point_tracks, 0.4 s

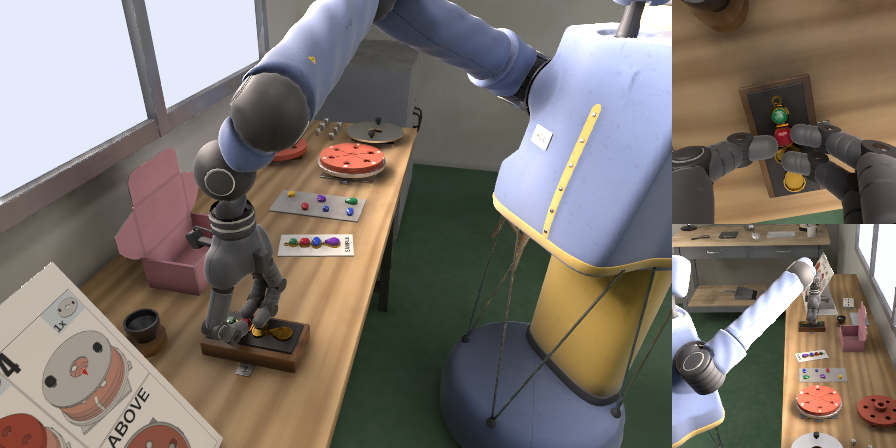R -135 157 699, 1 85 52, 49 -46 74, 7, tips 0 -18 159, 15 15 160, -15 8 159. Base. Camera 1361, 0 -85 -52
0: (238.4, 262.1, 0.636)
1: (242.2, 330.3, 0.689)
2: (253.3, 319.3, 0.709)
3: (0.000, -0.018, 0.159)
4: (0.015, 0.015, 0.160)
5: (-0.015, 0.008, 0.159)
base: (0.000, 0.000, 0.000)

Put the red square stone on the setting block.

0: (238.6, 262.6, 0.636)
1: (241.2, 331.9, 0.687)
2: (254.5, 318.7, 0.711)
3: (0.000, -0.021, 0.159)
4: (0.015, 0.018, 0.161)
5: (-0.015, 0.011, 0.159)
